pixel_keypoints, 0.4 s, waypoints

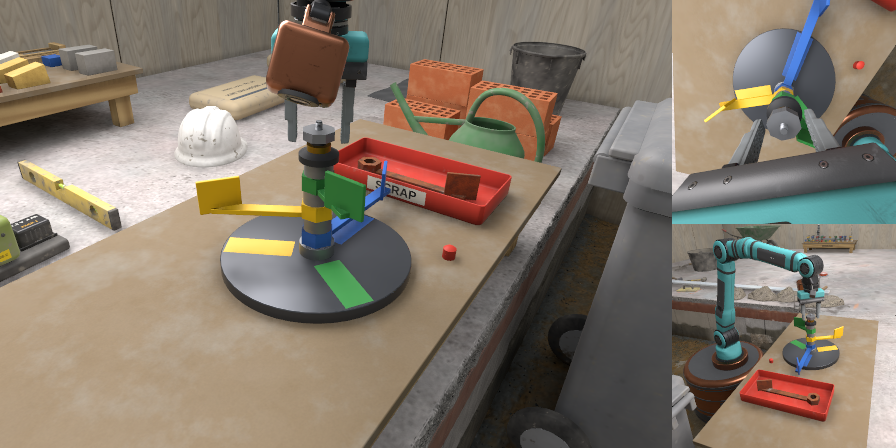R -22 -119 632, -4 86 51, 100 3 2, 56. Base. Camera 618, 3 -86 -50

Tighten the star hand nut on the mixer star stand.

R484214501453361498511362503 B500500500
